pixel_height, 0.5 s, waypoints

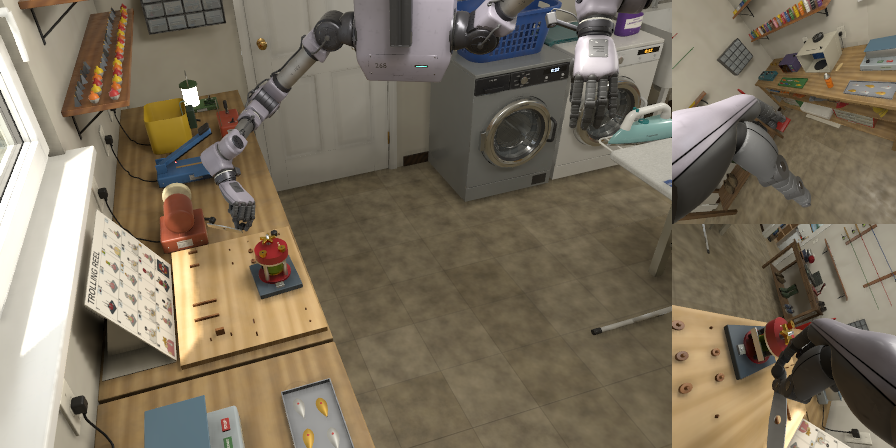R -353 959 1334, -15 91 -38, 83 -10 -55, 6, tips 14 31 124, 21 59 125, 5 45 62, -12 43 56, -28 40 51. L 446 492 1017, 0 100 0, 24 0 97, 96, tips 15 12 123, 26 -105 124, 5 -106 125, -16 -106 122, -40 -102 103. Base. Camera 1127, -4 59 81, 100 7 0

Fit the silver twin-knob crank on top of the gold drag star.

R247224190532524483494t503509498i499491497m500500500r500500499l500500500 L576108635 B500500500
